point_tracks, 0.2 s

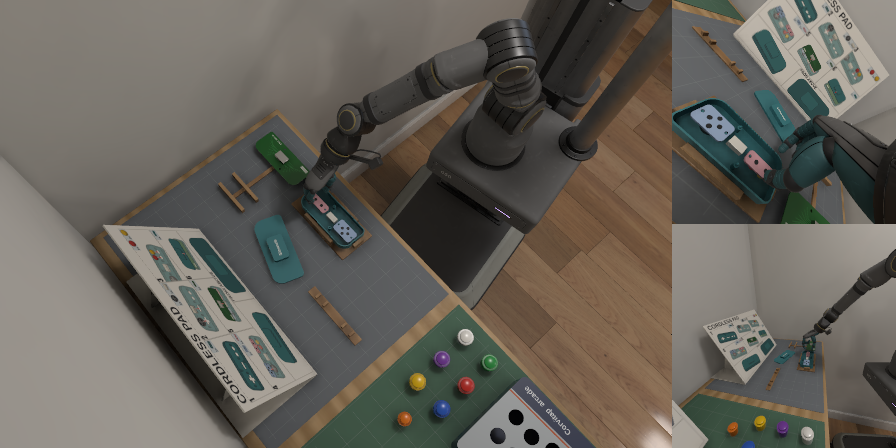R -38 -65 1329, -4 37 93, -76 59 -27, 17, tips 13 19 105, 13 60 105, 5 37 60. Base. Camera 1275, 3 -38 -93
0: (318.7, 168.7, 1.218)
1: (324.4, 188.5, 1.334)
2: (311.5, 198.3, 1.324)
3: (0.013, 0.019, 0.105)
4: (0.013, 0.060, 0.105)
5: (0.005, 0.037, 0.060)
base: (0.000, 0.000, 0.000)

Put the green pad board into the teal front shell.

0: (318.7, 167.4, 1.214)
1: (324.5, 187.4, 1.330)
2: (311.4, 197.3, 1.320)
3: (0.013, 0.018, 0.105)
5: (0.005, 0.037, 0.061)
